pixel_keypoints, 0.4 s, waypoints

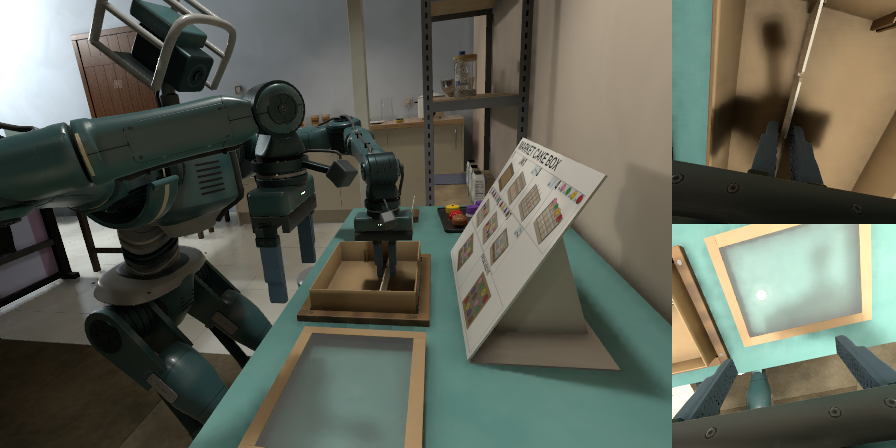R -55 63 530, 9 95 29, -23 31 -92, 110. L 103 96 814, 9 95 29, -97 2 24, 14. Base. Camera 373, -9 -95 -29

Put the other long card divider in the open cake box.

R446438500 L545468492540553492557553492 B500500500
